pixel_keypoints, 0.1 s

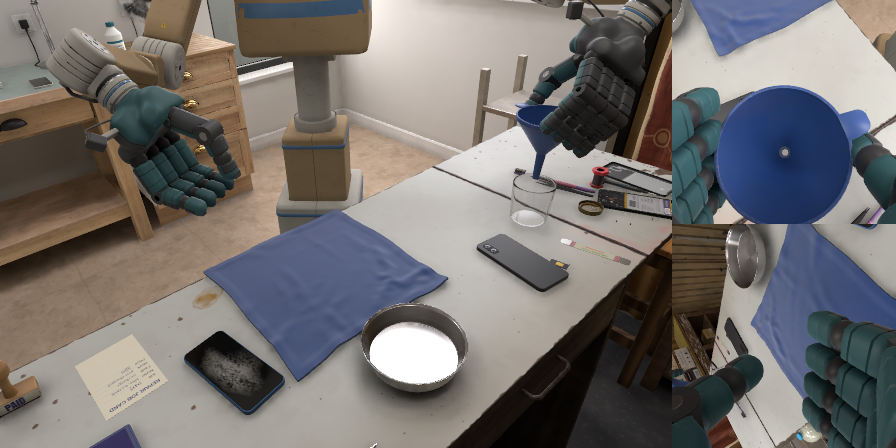R -194 -73 748, 74 66 14, -58 52 62, 36, tips 0 -32 180, 43 30 183, 14 30 183, -14 30 183, -43 30 183. L 381 -189 827, -54 74 41, -13 -55 83, 103, tips 0 66 180, 43 -63 183, 14 -63 183, -14 -63 183, -43 -63 183. Camera 550, -6 -83 -55

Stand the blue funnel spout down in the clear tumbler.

R321354500388414498371447502t500500500i500500500m500500500r500500500l500500500 L761256508696330500727361514t500494500i500503500m500503500r500503500l500503500
